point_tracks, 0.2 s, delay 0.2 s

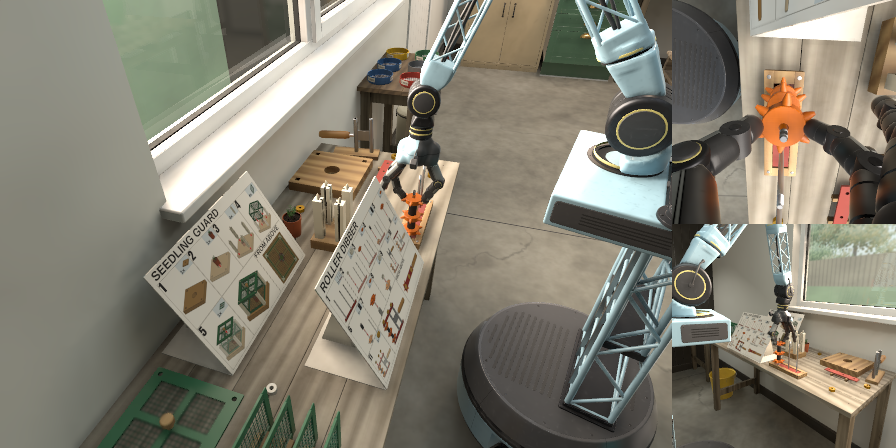R 222 -85 1263, 1 83 56, -94 -19 29, 41, tips 0 -33 176, 30 94 176, 0 31 178, -30 95 176. Camera 877, -3 -79 -61
0: (417.3, 154.4, 1.196)
1: (423.8, 194.9, 1.254)
2: (402.6, 191.3, 1.271)
3: (0.000, -0.033, 0.176)
4: (0.030, 0.094, 0.176)
5: (0.000, 0.031, 0.178)
6: (-0.030, 0.095, 0.176)

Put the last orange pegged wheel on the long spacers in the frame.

0: (417.2, 156.8, 1.200)
1: (423.9, 197.2, 1.258)
2: (402.1, 193.4, 1.276)
3: (0.000, -0.034, 0.176)
4: (0.030, 0.095, 0.176)
5: (0.000, 0.032, 0.178)
